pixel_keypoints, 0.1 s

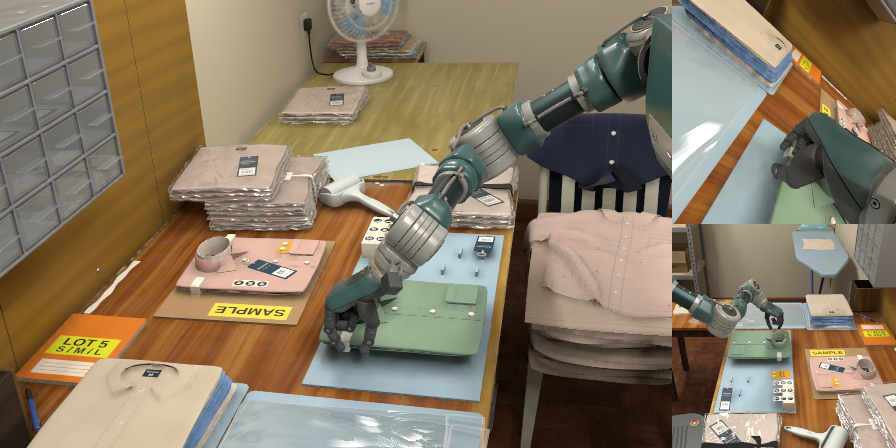R 26 193 1324, 6 90 43, -97 -5 25, 12, tips 15 27 125, 15 66 125, 6 43 74, -10 40 66, -21 39 59. Base. Camera 796, -7 -90 -43

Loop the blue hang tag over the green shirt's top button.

R510578496526678495503675496t500500500i500500500m500500500r500500500l500500500 B500500500
